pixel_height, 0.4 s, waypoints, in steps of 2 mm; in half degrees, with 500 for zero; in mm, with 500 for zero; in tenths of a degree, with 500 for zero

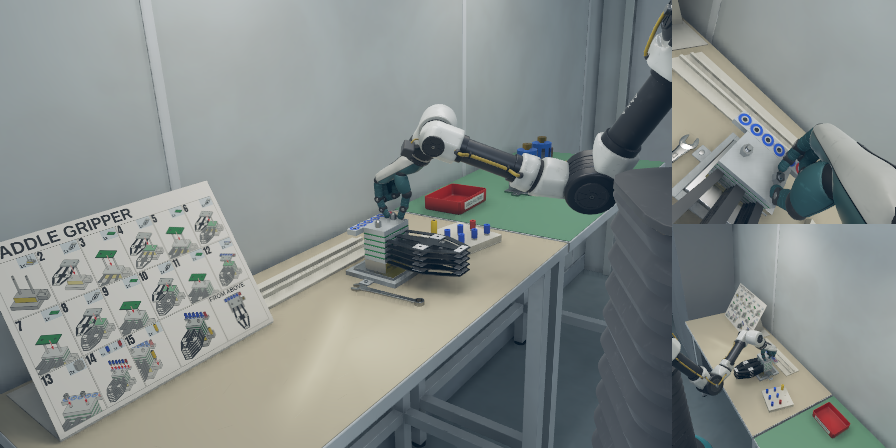R 98 416 1246, 1 100 0, -83 1 55, 9, tips 14 30 124, 16 63 125, 6 45 62, -11 43 56, -22 42 51. Base. Camera 1394, -2 33 94, 100 7 0

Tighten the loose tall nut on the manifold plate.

R392212489498397500501t500500500i499501500m500500500r500500500l500500500 B500500500
